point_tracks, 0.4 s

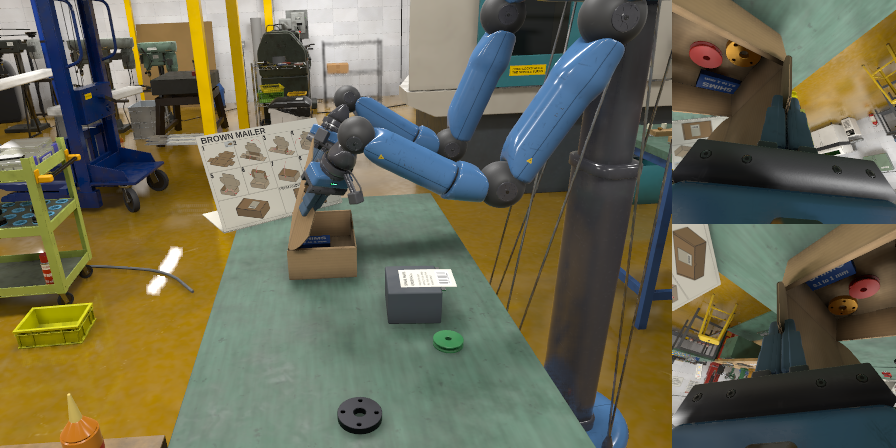R -70 -148 1468, -46 89 1, 83 43 -36, 5. L -65 -34 1197, -47 65 60, -80 -3 -60, 7. Base. Camera 616, -4 -92 -38
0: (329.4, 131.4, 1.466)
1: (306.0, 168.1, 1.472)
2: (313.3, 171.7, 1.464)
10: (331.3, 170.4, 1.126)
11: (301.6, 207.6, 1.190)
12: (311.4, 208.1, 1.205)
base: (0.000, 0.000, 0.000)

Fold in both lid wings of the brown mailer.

0: (344.2, 142.4, 1.430)
1: (314.8, 174.5, 1.460)
2: (316.6, 177.3, 1.443)
10: (349.1, 172.2, 1.179)
11: (313.7, 209.6, 1.214)
12: (316.0, 207.3, 1.232)
